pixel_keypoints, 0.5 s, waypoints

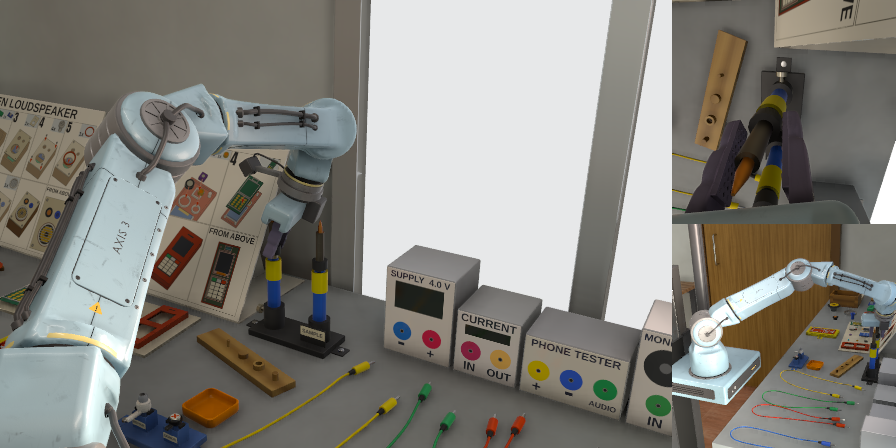R -89 27 1123, -36 84 41, 28 -33 90, 31. Camera 568, 2 -94 -35

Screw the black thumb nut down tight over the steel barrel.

R464418520441531506436518495
